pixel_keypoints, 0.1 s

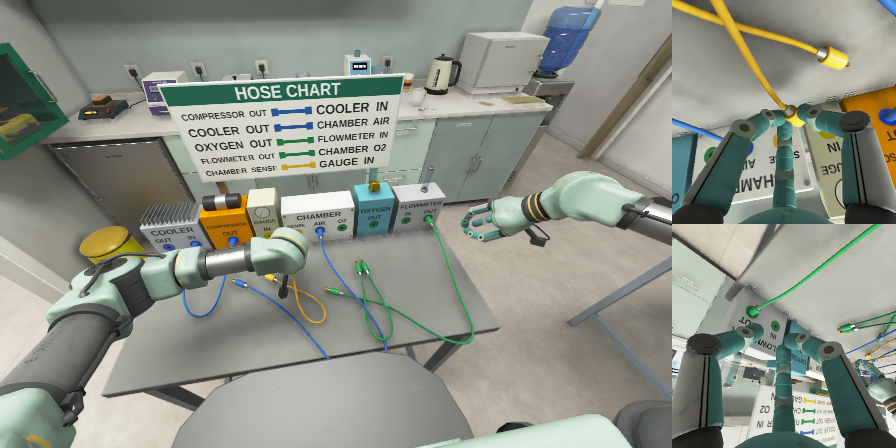R 356 7 641, -37 24 90, -87 25 -43, 18, tips 0 -34 146, 8 4 147, -7 4 147. L -132 101 705, -14 20 97, -91 37 -20, 7, tips 0 24 145, 5 -2 147, -5 -2 147. Base. Camera 1483, 0 -71 -70

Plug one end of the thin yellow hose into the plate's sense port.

R678483500635501498628504503t500499500i499500500m500500500 L458534539455542536473536533t500472484i463521461m537520461 B500500500
